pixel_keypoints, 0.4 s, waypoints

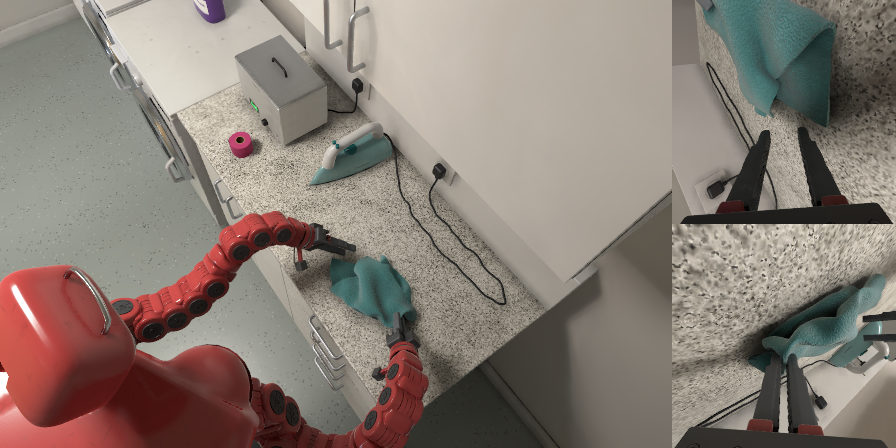R 165 249 1280, 4 -40 92, -63 -72 -28, 6. L 30 72 1367, 75 27 61, -66 28 69, 34. Camera 1290, 0 -47 -88

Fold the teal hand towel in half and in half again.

R565682500565646501557633499 L483529521513549509524539507
